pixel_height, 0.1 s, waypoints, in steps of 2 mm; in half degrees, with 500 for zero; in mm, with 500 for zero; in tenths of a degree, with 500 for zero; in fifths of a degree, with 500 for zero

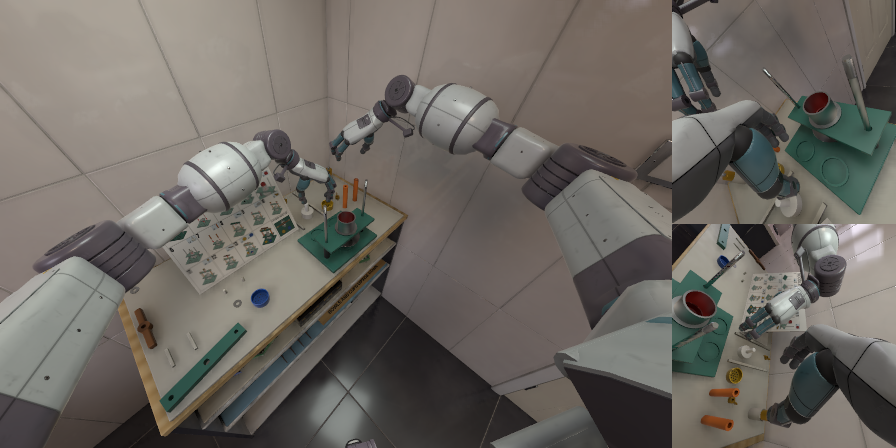R 54 409 767, -15 87 47, -95 0 -31, 78, tips 21 9 154, 33 107 155, 9 107 155. L -73 526 648, -4 99 12, -96 0 -29, 67, tips 21 -14 153, 34 -101 155, 9 -102 155. Base. Head -15 46. Camera 1539, 0 72 70, 100 0 0

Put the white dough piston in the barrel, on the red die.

R350151565499500500501t500500500m500500500 L307194493495473498501t500500500i500500500m500500500 B500499500 E501500
